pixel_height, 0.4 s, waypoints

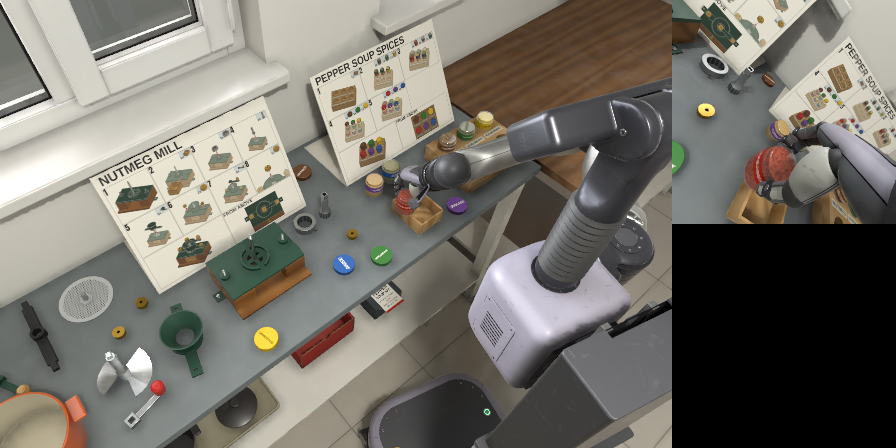R 169 903 770, 0 100 0, -52 0 86, 40, tips 13 13 105, 20 65 105, 5 65 105, -8 36 47. Base. Camera 1019, 0 79 61, 100 0 0

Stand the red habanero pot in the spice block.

R450162116499545499485t503535488i498481496m500480493r500500500 B500500500
